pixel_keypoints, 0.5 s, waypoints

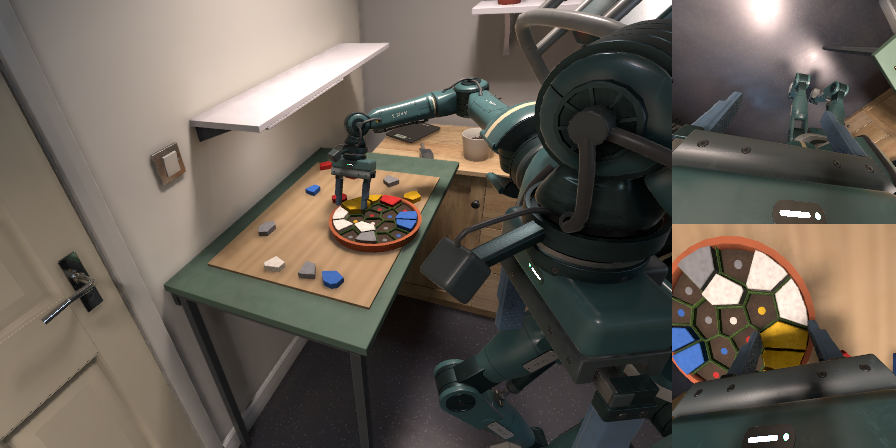R 42 -58 1110, -6 96 27, -89 -17 42, 64. L 155 114 306, 10 83 55, -6 -55 83, 110. Base. Camera 626, -10 -83 -55

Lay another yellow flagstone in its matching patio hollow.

R517401500531472497499464503 L742537499 B500500500
